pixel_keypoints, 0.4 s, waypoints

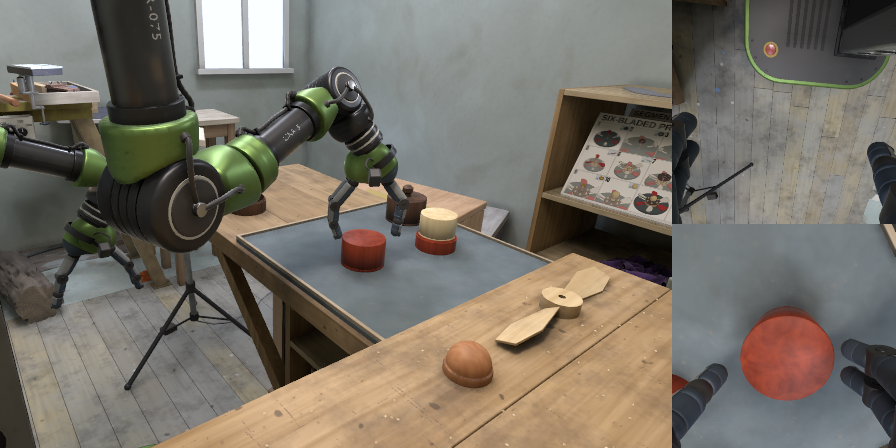R 54 7 850, -4 93 37, -99 0 -11, 88, tips 0 -53 145, 12 52 146, -12 52 147. L -471 131 954, -4 93 37, -78 20 -59, 126, tips 0 75 145, 12 -74 147, -12 -74 147. Base. Camera 1196, 4 -93 -37

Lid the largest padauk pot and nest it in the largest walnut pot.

R533421507558518507498518507t500499500i500500500m500500500 L254514500i500500500m500500500 B500500500
